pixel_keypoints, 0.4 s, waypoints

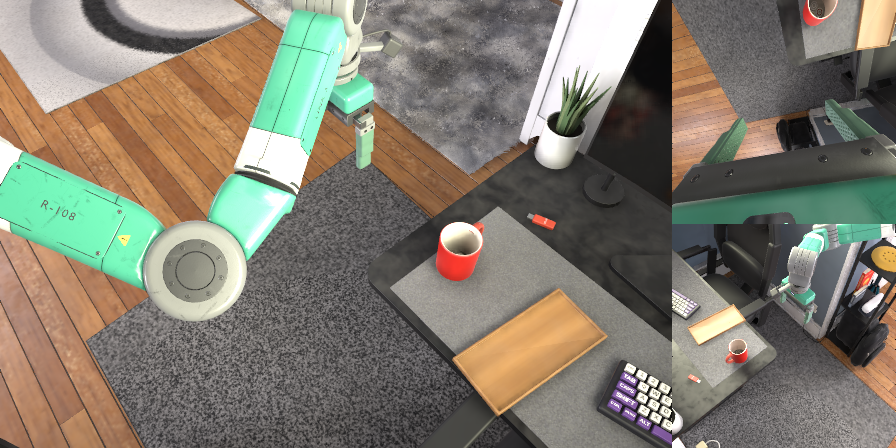R 2 -131 814, 4 59 81, 62 62 -48, 110. Base. Camera 947, -4 -59 -81

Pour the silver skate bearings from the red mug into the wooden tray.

R497271499 B499401500
